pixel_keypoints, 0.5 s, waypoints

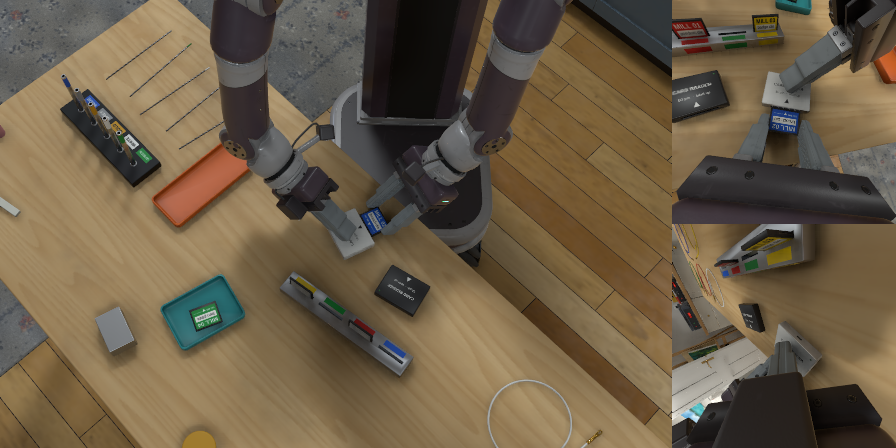R 14 9 1243, 64 64 42, -55 0 84, 0. L 77 -15 1265, -62 56 55, -44 -83 34, 42. Camera 1170, 0 -41 -91

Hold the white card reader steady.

R458434504513509503504509506 L597421500538468498552507501
